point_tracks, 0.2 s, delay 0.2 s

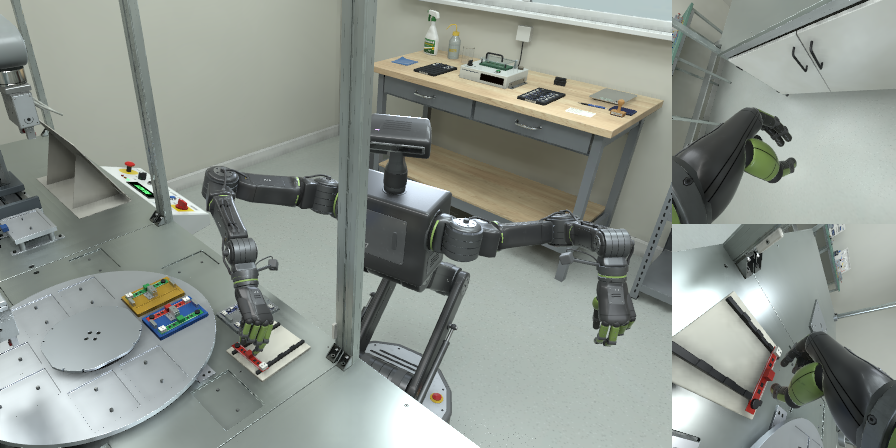R -205 287 1274, -32 93 20, 71 37 -60, 18, tips 15 24 124, 15 70 125, 7 43 74, -10 40 66, -21 39 59. L 628 258 1282, 10 73 68, 6 -69 72, 25, tips 15 -27 124, 24 -67 125, 7 -67 126, -10 -40 66, -21 -39 59. Base. Camera 939, 2 -86 -52
0: (263.6, 298.6, 1.250)
1: (244.0, 340.0, 1.285)
2: (253.7, 348.1, 1.263)
3: (0.015, 0.024, 0.124)
4: (0.015, 0.070, 0.125)
5: (0.007, 0.043, 0.074)
6: (-0.010, 0.040, 0.066)
7: (-0.021, 0.039, 0.059)
10: (610.5, 299.4, 1.201)
11: (595.2, 323.3, 1.299)
12: (600.7, 339.0, 1.266)
13: (0.015, -0.027, 0.124)
14: (0.024, -0.067, 0.125)
15: (0.007, -0.067, 0.126)
16: (-0.010, -0.040, 0.066)
17: (-0.021, -0.039, 0.059)
base: (0.000, 0.000, 0.000)

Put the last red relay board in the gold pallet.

0: (263.1, 305.6, 1.261)
1: (243.8, 346.6, 1.296)
2: (253.4, 354.6, 1.273)
3: (0.015, 0.023, 0.124)
5: (0.007, 0.044, 0.074)
6: (-0.010, 0.041, 0.065)
7: (-0.021, 0.039, 0.060)
10: (610.5, 299.5, 1.201)
11: (595.2, 323.3, 1.299)
12: (600.8, 339.1, 1.266)
14: (0.024, -0.068, 0.125)
16: (-0.010, -0.040, 0.065)
